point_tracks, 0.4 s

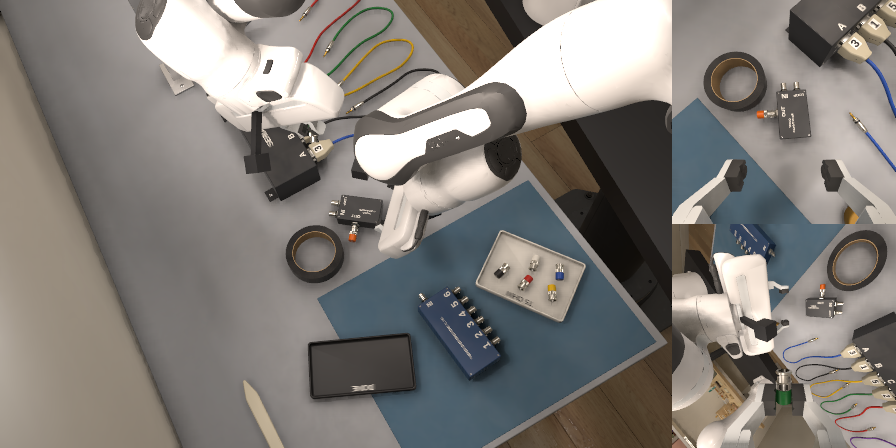R -39 -139 973, 63 40 67, -73 1 68, 13. L 87 -32 1103, -45 21 87, 27 -89 36, 66. Camera 1096, -12 -41 -90
0: (248.5, 81.5, 0.893)
1: (316.2, 125.2, 0.962)
2: (300.2, 127.7, 0.984)
10: (430.3, 184.2, 0.999)
11: (394.5, 180.5, 1.119)
12: (381.5, 226.9, 1.088)

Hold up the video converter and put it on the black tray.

0: (248.9, 81.7, 0.892)
1: (313.1, 125.7, 0.966)
2: (303.1, 127.2, 0.980)
10: (416.2, 174.7, 1.033)
11: (384.8, 177.0, 1.154)
12: (376.3, 222.5, 1.121)
